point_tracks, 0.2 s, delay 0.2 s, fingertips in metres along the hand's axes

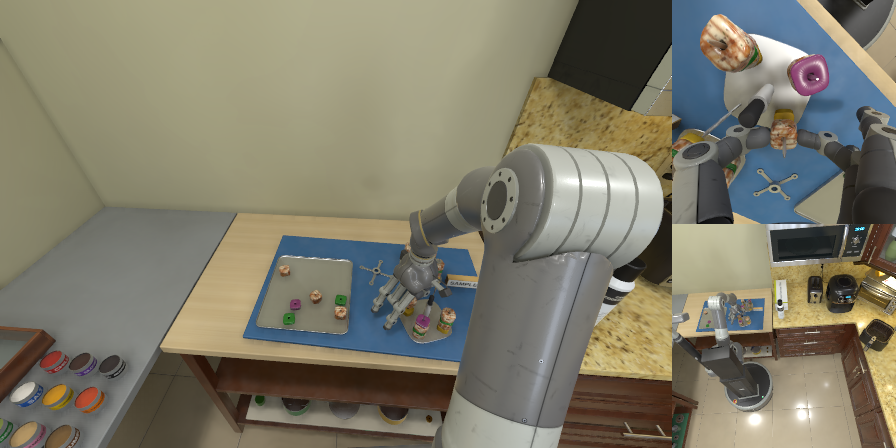R 214 224 818, 0 78 62, -87 31 -38, 30, tips 0 -28 158, 30 102 173, 0 25 160, -30 100 173. Base. Head -2 39. Camera 753, 0 -78 -63
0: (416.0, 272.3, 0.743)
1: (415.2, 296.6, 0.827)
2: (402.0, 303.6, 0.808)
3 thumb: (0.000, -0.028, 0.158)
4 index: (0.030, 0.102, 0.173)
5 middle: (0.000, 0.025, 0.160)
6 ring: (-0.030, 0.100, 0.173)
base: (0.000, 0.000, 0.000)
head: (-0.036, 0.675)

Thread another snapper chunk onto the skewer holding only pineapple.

0: (414.6, 277.4, 0.755)
1: (412.0, 301.7, 0.837)
2: (402.8, 306.7, 0.824)
3 thumb: (0.000, -0.026, 0.157)
5 middle: (0.000, 0.020, 0.159)
6 ring: (-0.030, 0.101, 0.173)
